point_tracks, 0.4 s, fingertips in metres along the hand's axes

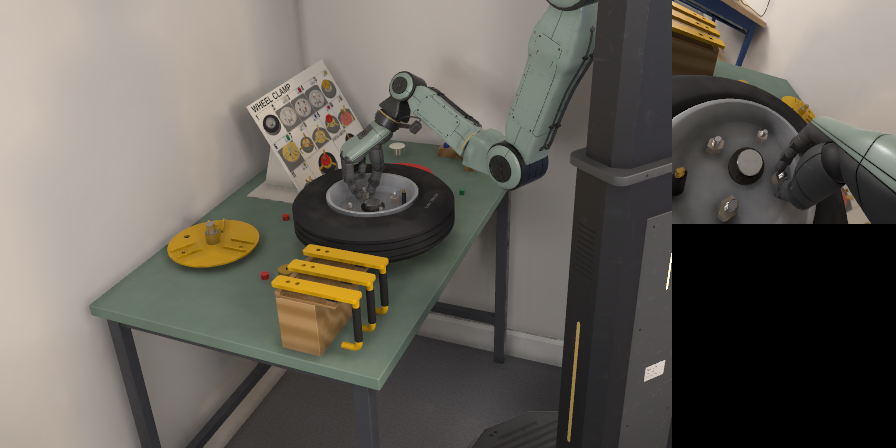R 68 -82 1831, 8 88 47, -98 15 -12, 3, tips 14 40 149, 26 71 150, 8 54 84, -13 50 74. Base. Camera 1647, -8 -88 -47
0: (360.0, 142.8, 1.774)
1: (367.9, 188.3, 1.832)
2: (358.4, 189.8, 1.829)
3 thumb: (0.014, 0.040, 0.149)
4 index: (0.026, 0.071, 0.150)
5 middle: (0.008, 0.054, 0.084)
6 ring: (-0.013, 0.050, 0.074)
base: (0.000, 0.000, 0.000)

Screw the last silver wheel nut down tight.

0: (360.0, 142.6, 1.774)
1: (368.3, 188.1, 1.832)
2: (358.1, 189.6, 1.829)
3 thumb: (0.022, 0.038, 0.149)
4 index: (0.021, 0.075, 0.150)
5 middle: (0.008, 0.054, 0.083)
6 ring: (-0.014, 0.050, 0.074)
